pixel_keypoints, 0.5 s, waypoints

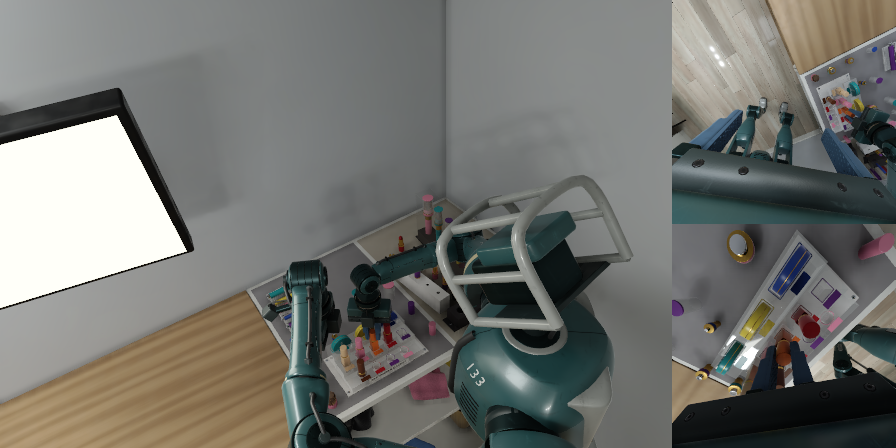R 101 303 1470, 13 79 60, 98 0 -22, 18. L -24 258 1085, 13 78 62, 18 -63 75, 110. Base. Camera 1253, -13 -78 -62

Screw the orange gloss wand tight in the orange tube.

R531616500532659504539667496 L478628501493651501481728501 B500500500
